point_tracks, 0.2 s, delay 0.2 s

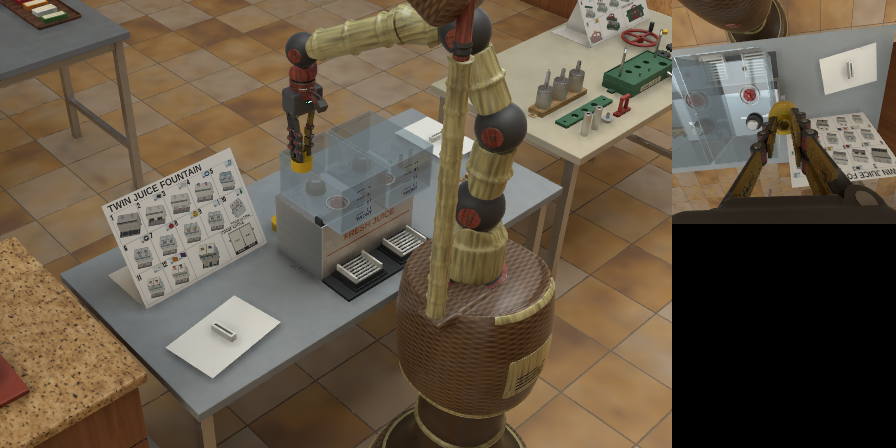R -86 -188 2228, -3 80 60, -78 36 -51, 21. Base. Camera 1616, 1 -79 -61
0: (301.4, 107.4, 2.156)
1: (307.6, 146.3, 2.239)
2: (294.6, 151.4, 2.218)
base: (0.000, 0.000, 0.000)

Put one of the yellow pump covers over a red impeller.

0: (337.3, 96.4, 2.195)
1: (341.8, 135.6, 2.275)
2: (331.1, 139.1, 2.261)
